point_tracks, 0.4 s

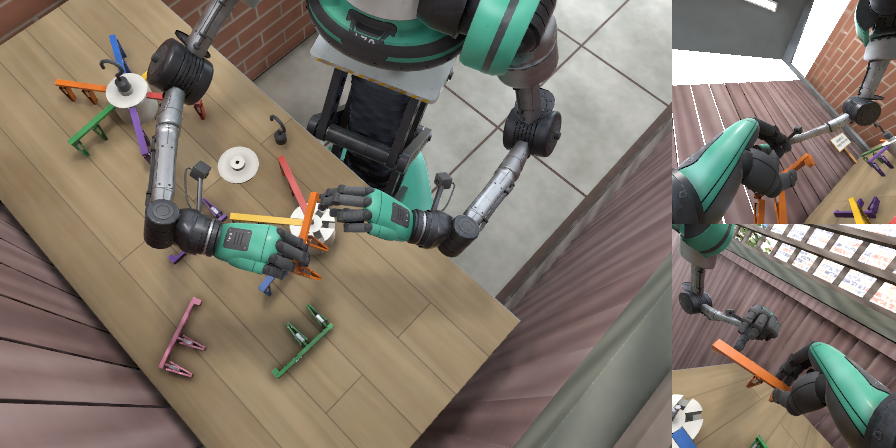R -66 52 852, 59 35 73, 79 -3 -62, 9, tips 15 33 124, 21 58 125, 3 57 125, -10 40 66, -21 39 60. L -7 -29 867, -92 2 40, 38 40 84, 28, tips 15 -25 124, 24 -68 126, 6 -68 126, -9 -40 66, -21 -39 60. Base. Camera 1023, 0 -35 -94
0: (244.4, 229.4, 0.765)
1: (289.3, 253.9, 0.861)
2: (302.2, 254.0, 0.843)
3: (0.015, 0.033, 0.124)
4: (0.021, 0.058, 0.125)
5: (0.003, 0.057, 0.125)
6: (-0.010, 0.040, 0.066)
7: (-0.021, 0.039, 0.060)
10: (398.5, 203.3, 0.819)
11: (336.0, 211.9, 0.887)
12: (325.2, 200.1, 0.847)
13: (0.015, -0.025, 0.124)
14: (0.024, -0.068, 0.126)
15: (0.006, -0.068, 0.126)
16: (-0.009, -0.040, 0.066)
17: (-0.021, -0.039, 0.060)
base: (0.000, 0.000, 0.000)

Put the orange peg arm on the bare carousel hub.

0: (244.7, 229.3, 0.764)
1: (291.6, 253.9, 0.858)
2: (300.3, 253.9, 0.846)
3: (0.015, 0.045, 0.121)
4: (0.021, 0.052, 0.124)
5: (0.004, 0.052, 0.122)
10: (417.8, 202.7, 0.806)
11: (352.9, 211.3, 0.875)
12: (342.9, 199.3, 0.835)
16: (-0.010, -0.040, 0.066)
